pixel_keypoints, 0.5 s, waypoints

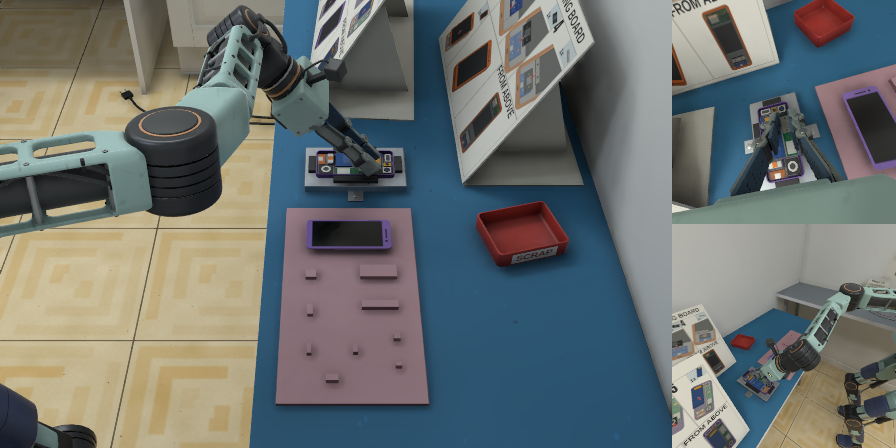R 47 -103 1304, 64 54 54, -1 71 -71, 16. Camera 1692, 0 -71 -70

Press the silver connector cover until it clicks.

R479328501530392498530404506
